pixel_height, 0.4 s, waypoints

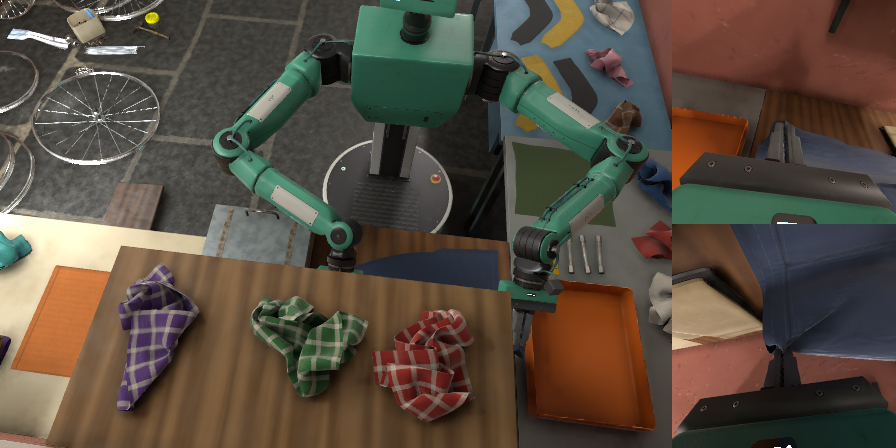R -11 1116 332, -11 59 -80, 99 -1 -14, 2. L 386 1016 254, -12 58 -80, -99 -1 14, 4. Base. Camera 1277, -1 88 47, 100 1 0

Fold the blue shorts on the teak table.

R336309151500500500499 L515322245500500500499 B500500500
